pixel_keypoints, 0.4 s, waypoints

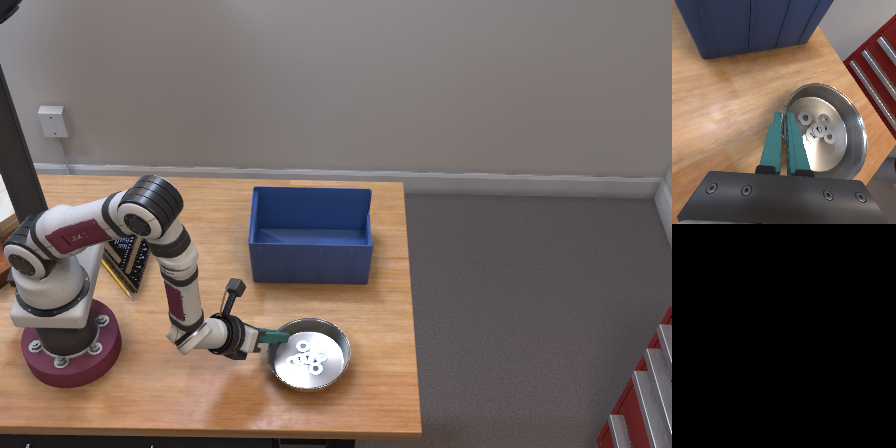R -104 205 1537, 53 13 83, 80 24 -55, 6. Camera 1316, 3 -67 -74

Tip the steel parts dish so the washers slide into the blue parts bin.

R402647489438648489447654491
